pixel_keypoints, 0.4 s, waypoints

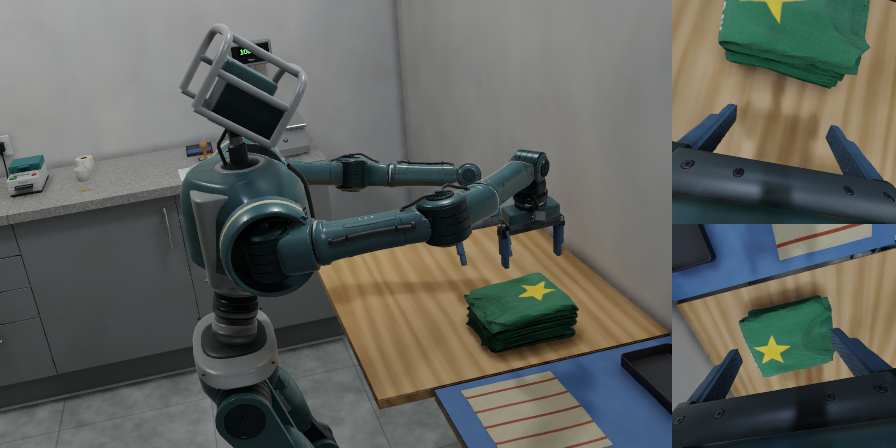R 416 67 1600, 14 88 46, -97 22 -14, 108. L 379 82 1897, 19 98 -11, -97 18 -15, 109. Base. Camera 970, -11 -91 -39

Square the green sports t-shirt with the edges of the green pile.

R690467498719532498663553498 L638478499624554500672540500 B500501500
